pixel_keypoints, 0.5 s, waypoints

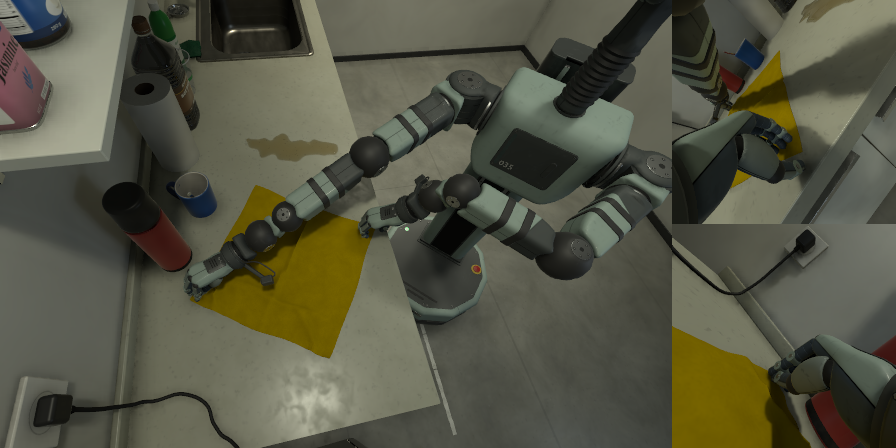R -313 160 738, -52 66 54, -66 9 -74, 0, tips 12 38 104, 20 40 105, 3 40 105, -10 39 102. L 100 12 855, -10 49 87, 100 5 9, 28, tips 13 -19 105, 18 -60 105, 3 -60 105, -10 -60 102. Camera 755, 7 -49 -87

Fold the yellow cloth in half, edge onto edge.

R375529464376576492356587467t500482501i498519501m499518500r499519501 L545465486543504487528503489t500500500i500500500m500500500r500500500
